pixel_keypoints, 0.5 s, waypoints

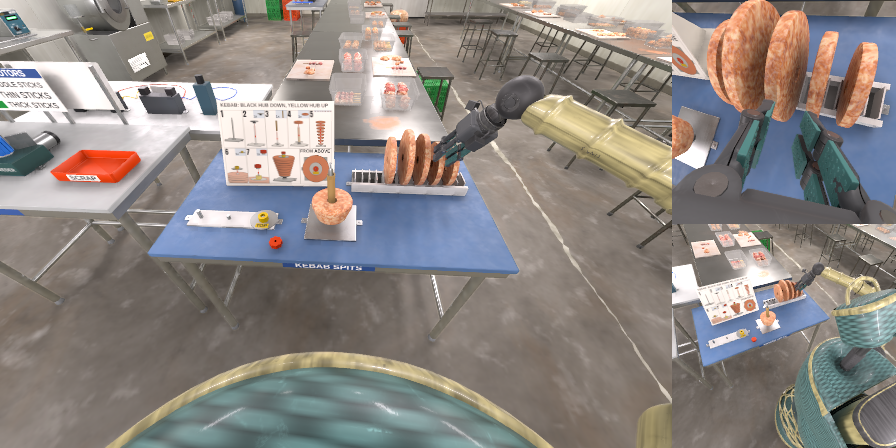R 328 -210 761, -31 28 91, 93 29 23, 33. Base. Head 6 47. Camera 1316, 0 -68 -73

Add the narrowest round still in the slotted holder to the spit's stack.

R644351547616387559633387540
